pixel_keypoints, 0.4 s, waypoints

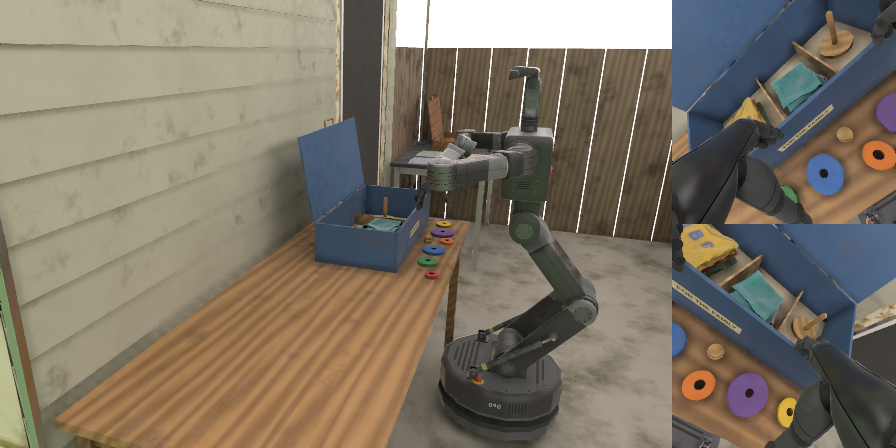R 488 -134 2319, 18 95 25, -92 7 38, 96, tips 15 -33 110, 21 127 109, 4 128 110, -13 127 108, -29 121 89. L 397 -77 2118, 18 96 22, 89 -6 -46, 96, tips 15 12 123, 21 -105 124, 4 -107 125, -13 -107 122, -28 -105 102. Base. Camera 1572, 1 -95 -31

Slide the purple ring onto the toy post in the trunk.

R606419501622457501596459501t500506505i500492506m500493506r500493506l501496504 L592427500t500500500i500500500m500500500r500500500l500501500 B500500500
